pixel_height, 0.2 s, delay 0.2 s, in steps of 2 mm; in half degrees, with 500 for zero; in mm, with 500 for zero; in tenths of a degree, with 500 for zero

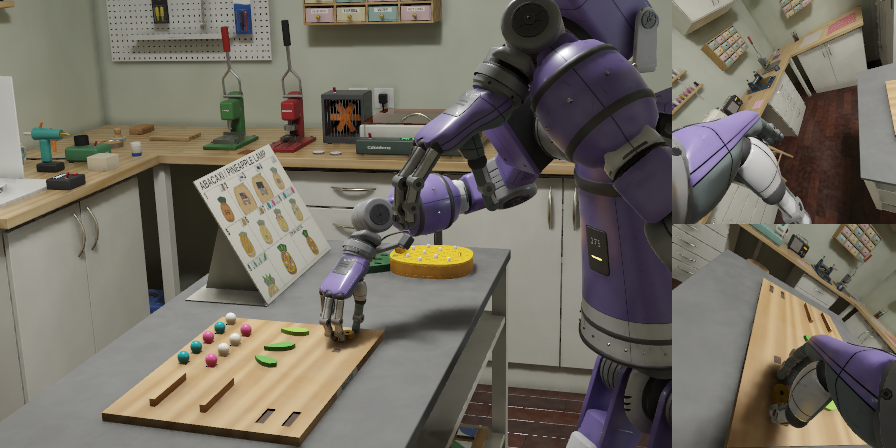R -7 678 1753, -1 100 0, -65 -1 -76, 36, tips 15 22 124, 24 73 125, 6 73 125, -10 40 66. L 117 288 1125, 0 100 0, 93 0 37, 96, tips 15 12 123, 21 -106 124, 4 -106 125, -13 -107 122. Base. Camera 1569, -1 26 97, 100 4 0

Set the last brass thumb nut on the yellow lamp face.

R346329446500500500490t500505500i500494500m500494500r501501499 B500500500
